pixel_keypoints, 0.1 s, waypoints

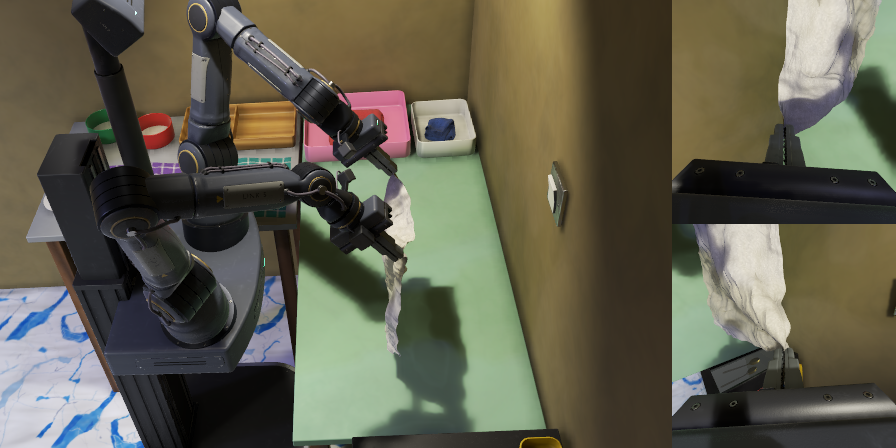R 110 53 1390, 68 54 49, 73 -49 -47, 2. L 114 -118 1577, 68 54 50, -74 49 47, 2. Base. Camera 1368, -6 -73 -68

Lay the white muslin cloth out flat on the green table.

R521486505559542505570532503 L520361505553416505563406503 B500500499
